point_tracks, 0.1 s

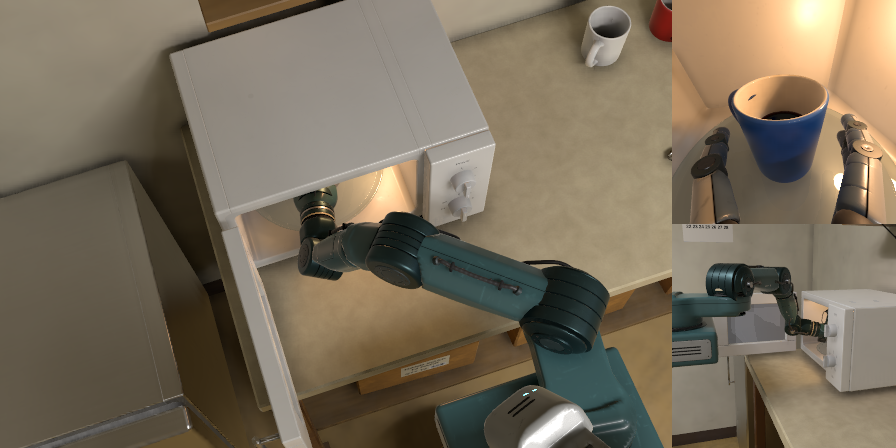R -45 -121 1613, -10 -79 61, 99 -13 -2, 106, tips 0 -63 122, 10 63 123, -10 62 123. Camera 1523, -7 -41 -91
0: (315.6, 207.9, 1.540)
1: (275.7, 161.0, 1.614)
2: (344.6, 151.5, 1.612)
3: (0.000, -0.063, 0.122)
4: (0.010, 0.063, 0.123)
5: (-0.010, 0.062, 0.123)

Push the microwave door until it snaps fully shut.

0: (316.4, 213.5, 1.537)
1: (276.4, 166.4, 1.611)
2: (345.4, 156.9, 1.609)
3: (0.000, -0.064, 0.122)
4: (0.010, 0.062, 0.123)
